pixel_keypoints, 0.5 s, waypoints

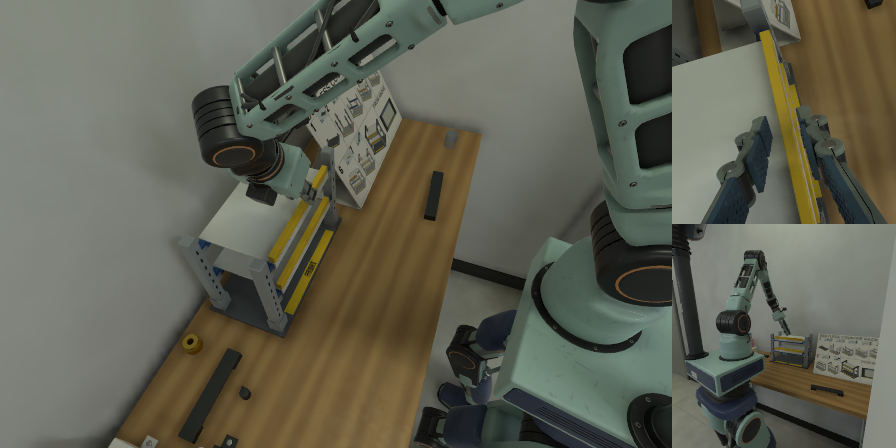R -66 -55 672, 18 17 97, 93 28 -22, 28. Base. Camera 1564, -3 -62 -79

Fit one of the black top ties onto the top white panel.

R480384535477420530511433523 B499500500
